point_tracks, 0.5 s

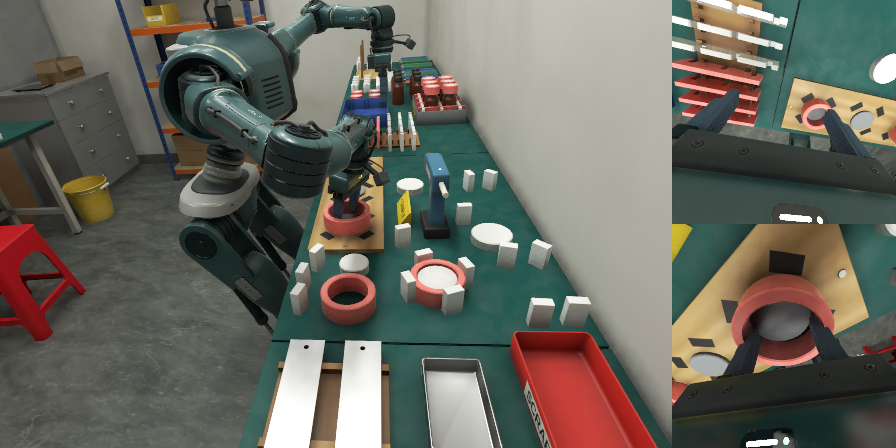R 22 -27 926, -9 79 60, -51 49 -71, 64. L 148 -405 1214, 10 85 51, -10 52 -85, 110. Base. Camera 513, -8 -85 -52
0: (350.2, 166.9, 0.854)
1: (352.8, 203.5, 0.956)
2: (335.5, 219.9, 0.896)
10: (381.5, 50.6, 1.153)
11: (382.9, 97.5, 1.159)
12: (382.8, 87.7, 1.269)
base: (0.000, 0.000, 0.000)

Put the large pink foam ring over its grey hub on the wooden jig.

0: (350.5, 168.3, 0.856)
1: (352.2, 205.3, 0.955)
2: (337.0, 220.1, 0.902)
